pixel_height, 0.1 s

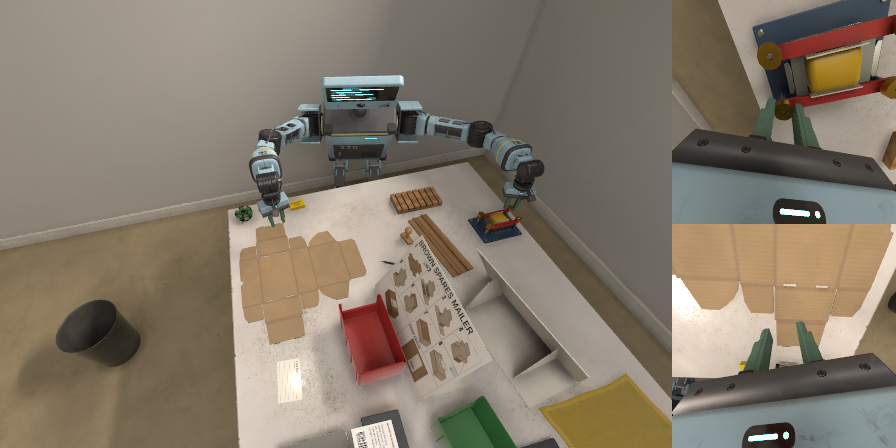R -266 954 850, 0 100 -1, -86 0 -50, 34. L 726 1027 970, 0 100 0, -98 0 20, 25. Base. Camera 1107, -2 75 66, 100 3 0

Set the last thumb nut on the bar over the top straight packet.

R277221153 L509206079500558499475 B500500500
